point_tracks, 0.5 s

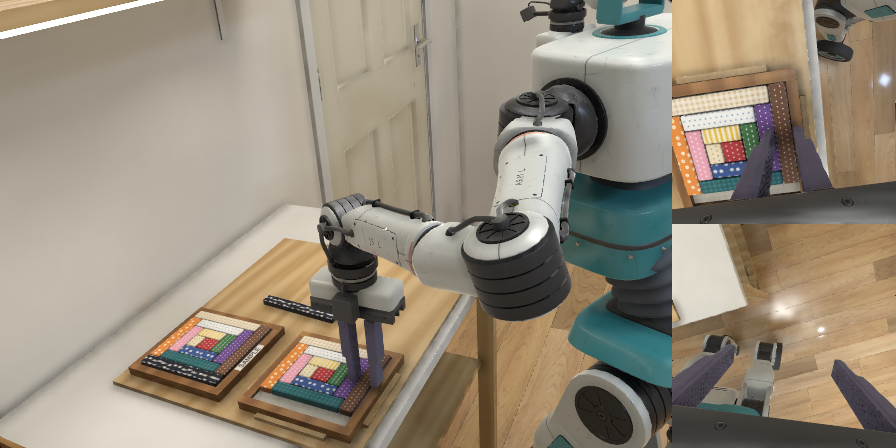R 469 -232 1328, 12 90 43, 80 -34 50, 128. L 44 226 973, 11 89 44, 88 12 -47, 26. Camera 669, -11 -90 -43
0: (564.9, 51.7, 1.276)
1: (539.7, 119.9, 1.291)
2: (584.4, 101.6, 1.364)
10: (356.9, 305.8, 0.920)
11: (378.1, 376.0, 0.962)
12: (351.0, 369.0, 0.983)

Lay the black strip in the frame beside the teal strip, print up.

0: (564.9, 51.7, 1.276)
1: (539.7, 119.9, 1.291)
2: (584.5, 101.6, 1.364)
10: (347.2, 287.5, 0.933)
11: (371.7, 356.5, 0.976)
12: (338.7, 351.9, 0.995)
